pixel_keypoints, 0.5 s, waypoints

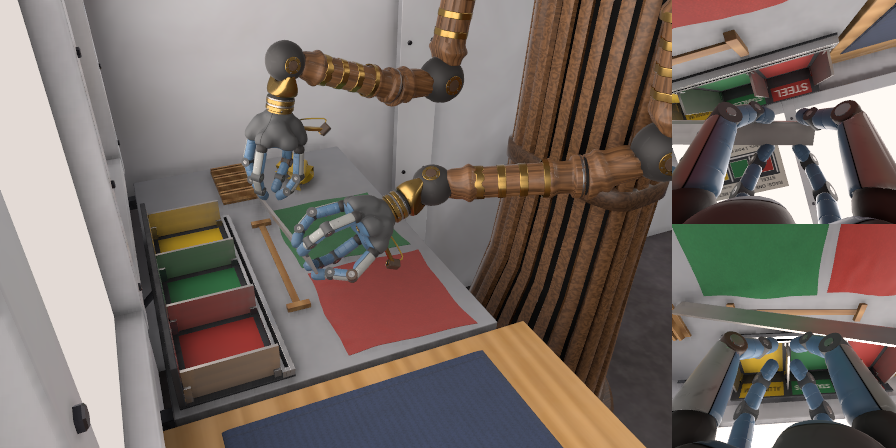R -147 -78 1281, -15 89 43, -40 34 -85, 31, tips 0 -25 179, 25 0 179, 0 26 179, -26 0 179. L -52 63 1096, -86 50 -13, 51 78 -37, 53, tips 0 37 177, 34 3 177, -2 -36 177, -35 -3 177. Base. Camera 794, -2 -84 -54

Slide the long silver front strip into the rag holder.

R436368509445443498435451503t500500500i500500500m500500500r499500500 L532521513479564503470525500t499485493i479484489m516520491r521517490 B500500500
